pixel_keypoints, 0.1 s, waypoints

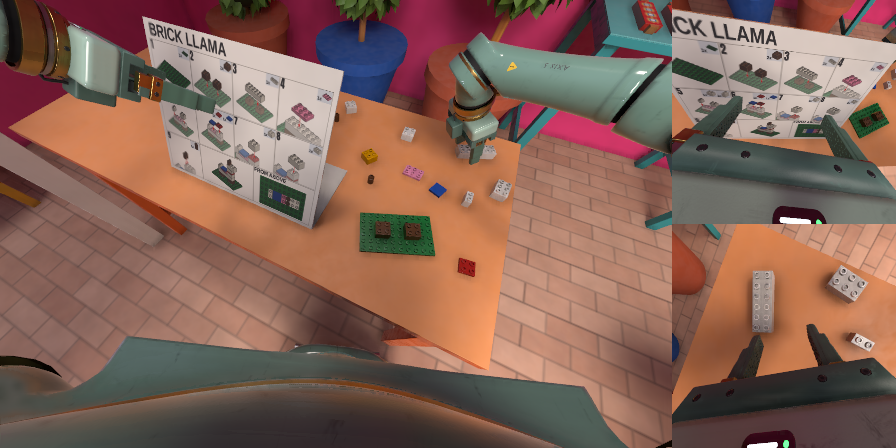R 321 -185 548, 41 37 84, 20 86 -47, 62. L -236 -203 337, 41 -17 90, 81 52 -27, 110. Base. Camera 453, 0 -47 -88

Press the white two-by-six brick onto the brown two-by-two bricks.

R642313546633358529642392532 L223233502372322500318277501 B500500500
